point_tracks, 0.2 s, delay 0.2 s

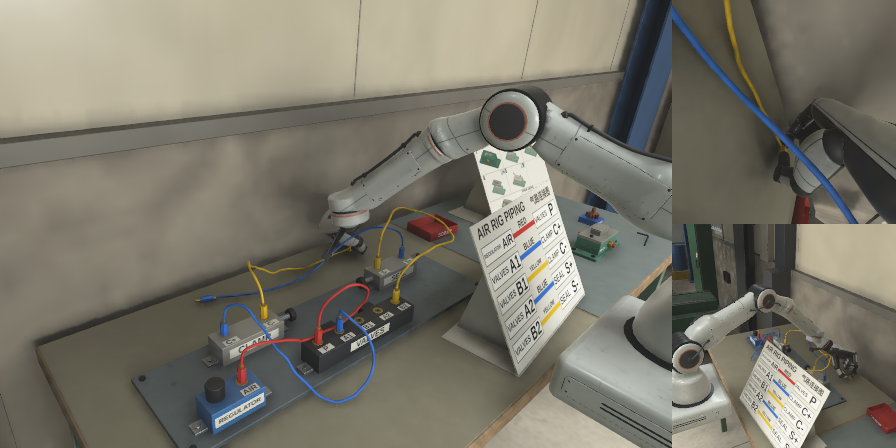R 51 68 1344, 47 52 71, -65 -34 68, 0, tips 23 53 154, 26 82 156, 7 57 91, -14 58 81, -31 58 73. Base. Camera 627, 5 -91 -42
0: (332.8, 225.0, 1.259)
1: (355.5, 248.3, 1.337)
2: (350.7, 245.7, 1.351)
3: (0.023, 0.053, 0.154)
4: (0.026, 0.082, 0.156)
5: (0.007, 0.057, 0.091)
6: (-0.014, 0.058, 0.081)
7: (-0.031, 0.058, 0.073)
base: (0.000, 0.000, 0.000)

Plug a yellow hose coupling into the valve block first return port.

0: (334.9, 194.1, 1.215)
1: (358.6, 221.6, 1.290)
2: (353.6, 219.4, 1.304)
3: (0.028, 0.074, 0.142)
4: (0.029, 0.062, 0.144)
6: (-0.015, 0.058, 0.080)
7: (-0.030, 0.058, 0.073)
